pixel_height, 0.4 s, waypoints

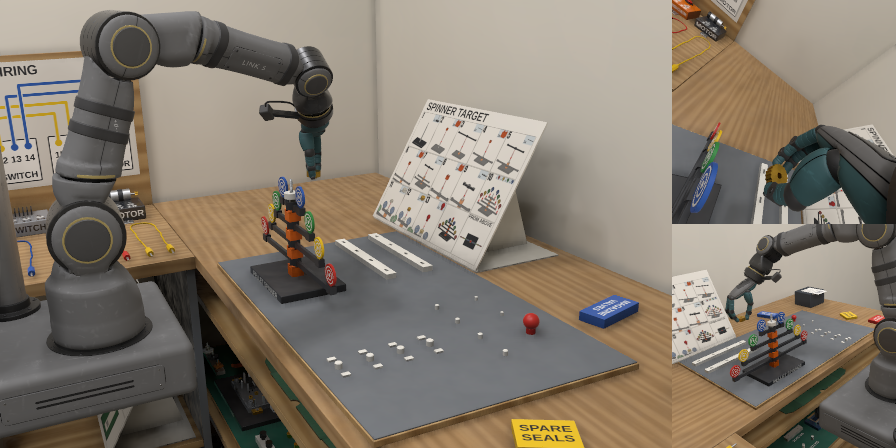R -53 293 1304, 1 100 0, 5 0 100, 18, tips 13 23 104, 20 54 105, 5 55 105. Base. Camera 487, -1 29 96, 100 4 0

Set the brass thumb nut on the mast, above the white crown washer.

R292159231500534500485t501515495i499493498m500492497
